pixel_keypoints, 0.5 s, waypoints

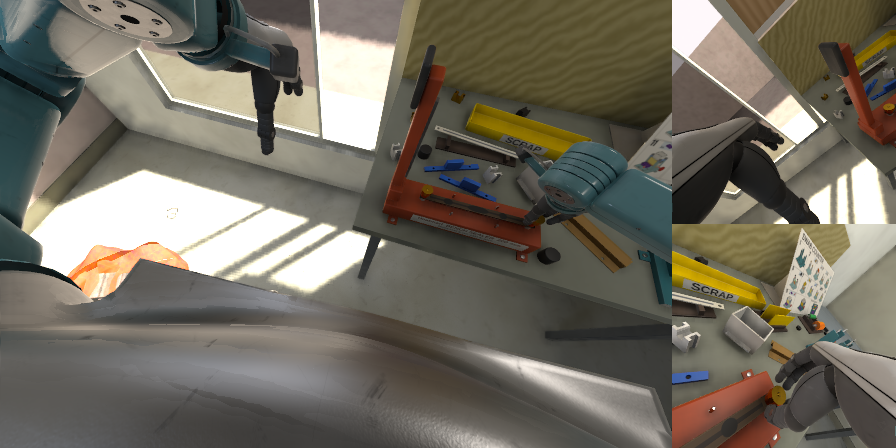R 433 -12 534, 0 43 90, 99 -15 7, 32, tips 15 23 124, 24 70 125, 6 70 125. L -77 -155 355, 0 43 90, -24 88 -42, 96, tips 15 12 123, 21 -106 124, 4 -106 125. Base. Camera 1361, 0 -43 -90

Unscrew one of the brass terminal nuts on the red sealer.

R753442501693492501710489500t500504500i500491500m500491500 L421185501 B500500500
